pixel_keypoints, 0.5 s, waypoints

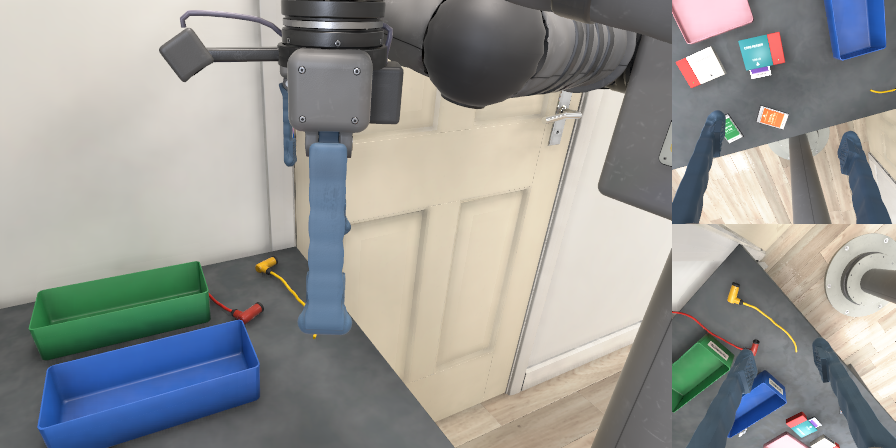R -32 -106 713, -2 93 36, 99 6 -10, 64. L -6 30 362, -2 89 45, 2 -45 89, 124. Camera 1272, 2 -89 -45

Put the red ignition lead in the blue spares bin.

R411390484399518436446495517 L513342435508511454507675433
